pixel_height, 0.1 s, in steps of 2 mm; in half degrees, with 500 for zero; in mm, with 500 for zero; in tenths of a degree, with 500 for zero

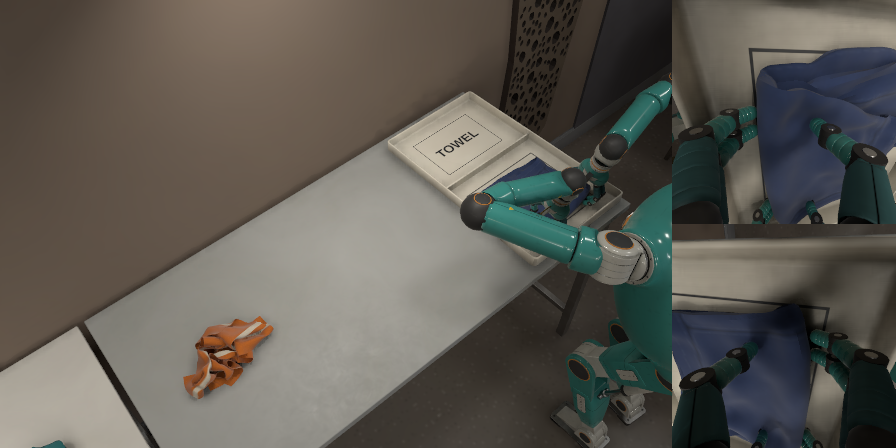R 633 1533 1348, -15 97 19, 68 24 -70, 57, tips 0 -38 146, 12 37 147, -12 37 147. L 502 1534 1232, -12 97 20, -56 -23 79, 57, tips 0 38 146, 12 -37 146, -12 -36 147. Base. Camera 2367, -6 77 63, 100 7 0

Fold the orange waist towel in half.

R580189423498500498506t500496500i500504500m500504500 L543220422497500498506t500504500i500496500m500496500 B500500500
